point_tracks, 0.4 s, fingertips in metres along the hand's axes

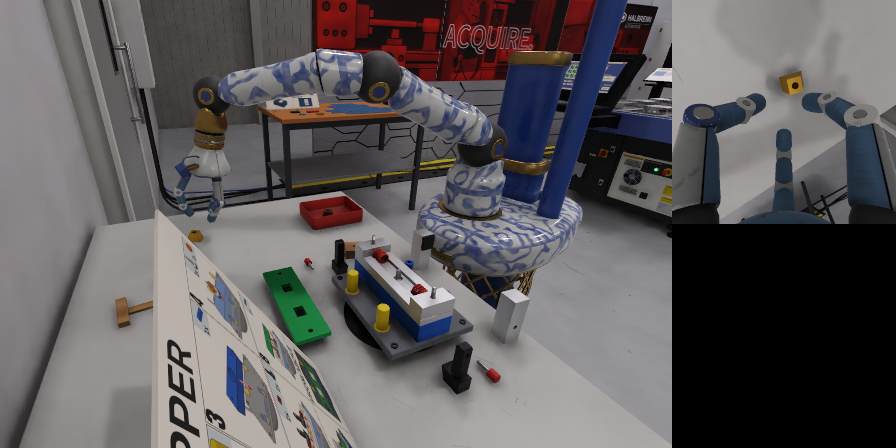R -297 -29 798, -21 90 39, -72 -41 56, 42, tips 0 -29 147, 25 14 147, -25 14 147. Base. Camera 394, 2 -90 -44
0: (207.1, 158.5, 0.752)
1: (210.8, 215.4, 0.780)
2: (196.7, 204.8, 0.815)
3 thumb: (0.000, -0.029, 0.147)
4 index: (0.025, 0.014, 0.147)
5 middle: (-0.025, 0.014, 0.147)
base: (0.000, 0.000, 0.000)

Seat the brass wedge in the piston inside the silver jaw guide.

0: (194.1, 165.3, 0.741)
1: (193.3, 222.4, 0.770)
2: (186.9, 209.5, 0.813)
